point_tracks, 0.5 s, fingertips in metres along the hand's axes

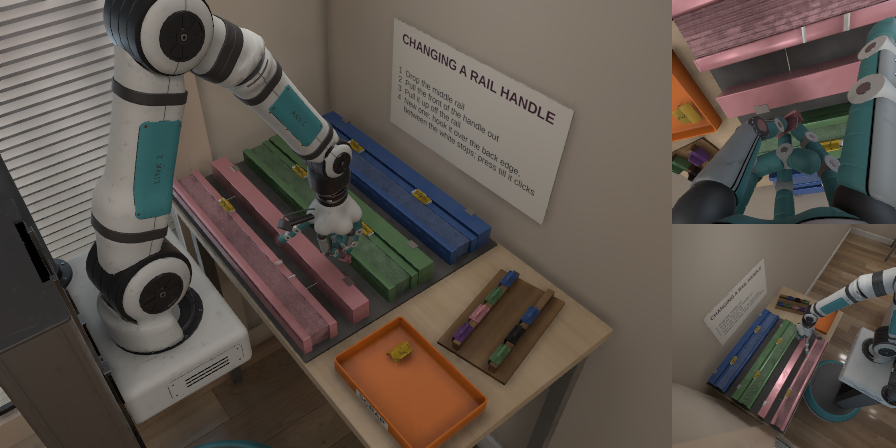R 5 53 1223, 8 69 72, 53 -64 56, 11, tips 0 -7 147, 112 -36 130, 11 11 149, -10 15 150, 20 7 93. Base. Camera 942, -3 -73 -68
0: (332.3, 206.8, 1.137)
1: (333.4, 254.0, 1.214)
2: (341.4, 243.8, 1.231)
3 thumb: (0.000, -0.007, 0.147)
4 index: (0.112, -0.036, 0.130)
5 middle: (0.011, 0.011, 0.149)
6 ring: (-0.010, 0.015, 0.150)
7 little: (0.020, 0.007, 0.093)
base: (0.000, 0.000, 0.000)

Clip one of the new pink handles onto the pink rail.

0: (280.6, 206.8, 1.154)
1: (286.2, 250.5, 1.236)
2: (294.0, 245.5, 1.244)
3 thumb: (0.000, -0.001, 0.144)
4 index: (0.113, -0.037, 0.129)
5 middle: (0.011, 0.008, 0.148)
6 ring: (-0.009, 0.010, 0.148)
7 little: (0.020, 0.007, 0.094)
